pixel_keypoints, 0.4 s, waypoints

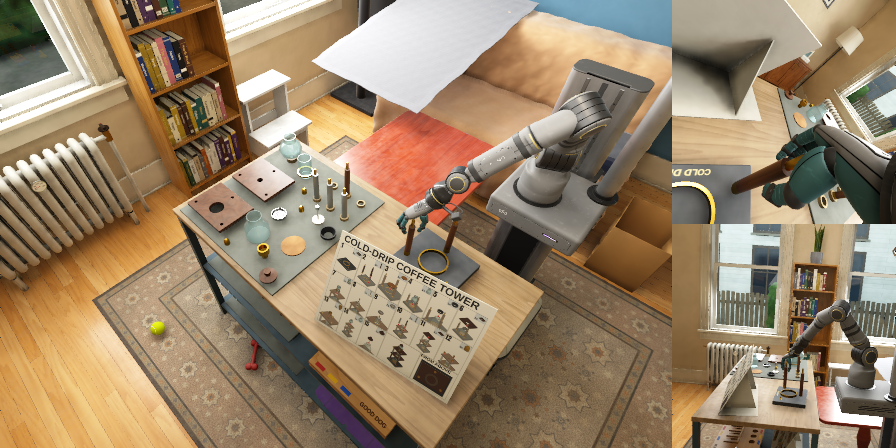R 231 17 1196, 2 65 76, -100 3 0, 31, tips 12 17 104, 18 61 106, 3 61 105. Base. Camera 1063, -1 -66 -75

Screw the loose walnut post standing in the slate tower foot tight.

R580464496580498507567513484t500500500i500500500m500500500 B500500500
